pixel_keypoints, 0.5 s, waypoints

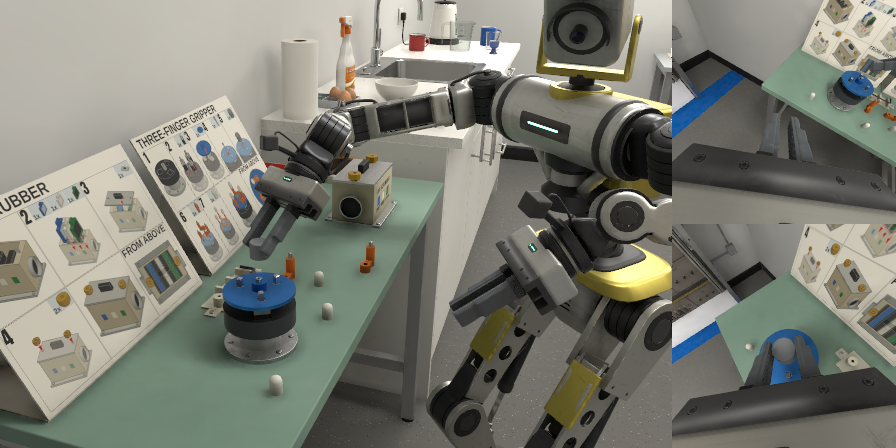R -119 30 1015, -51 83 -22, -72 -28 63, 30. L 153 103 781, -82 54 19, -5 -39 92, 13. Base. Camera 603, 1 -92 -39

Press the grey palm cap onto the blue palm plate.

R462453500430554503413541497 L714548500 B500500500
